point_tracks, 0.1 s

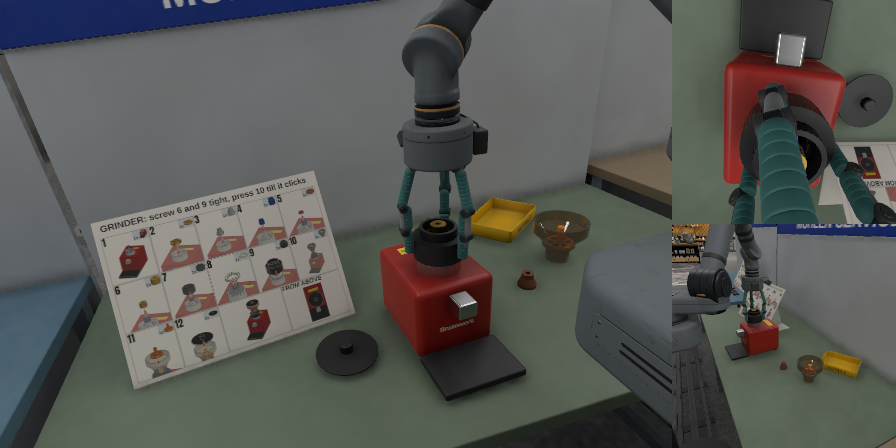R 169 29 699, 12 89 44, -40 45 -80, 82. Base. Camera 542, -12 -89 -44
0: (436.7, 171.7, 0.646)
1: (443.6, 226.3, 0.739)
2: (430.7, 256.0, 0.658)
base: (0.000, 0.000, 0.000)

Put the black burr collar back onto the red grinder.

0: (436.8, 171.7, 0.646)
1: (444.3, 225.0, 0.744)
2: (430.0, 257.6, 0.654)
